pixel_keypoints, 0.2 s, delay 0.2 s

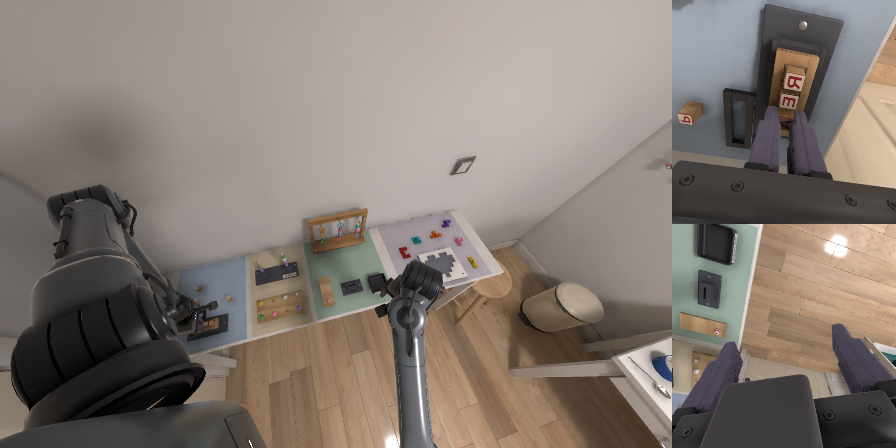R 179 237 644, 0 57 82, 66 62 -43, 94. L -518 381 843, -14 59 79, 24 80 -55, 14. Base. Camera 964, 0 -57 -82

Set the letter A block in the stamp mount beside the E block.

L351638509363654512364646503 B500500500
